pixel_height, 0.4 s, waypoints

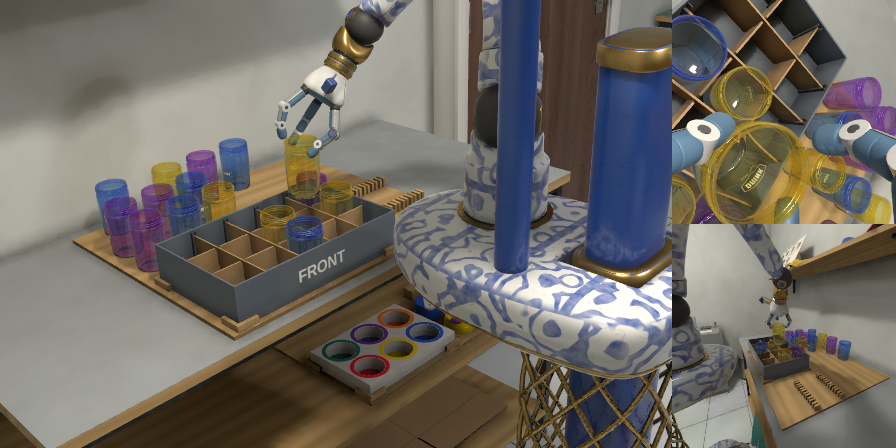R -108 553 1531, -56 77 -31, -75 -32 57, 61, tips 0 -43 147, 25 14 144, -37 24 147. Base. Camera 803, -2 43 90, 100 5 0

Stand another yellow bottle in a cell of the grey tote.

R297169189500500499485t500512498i501500500m511485497 B500500500
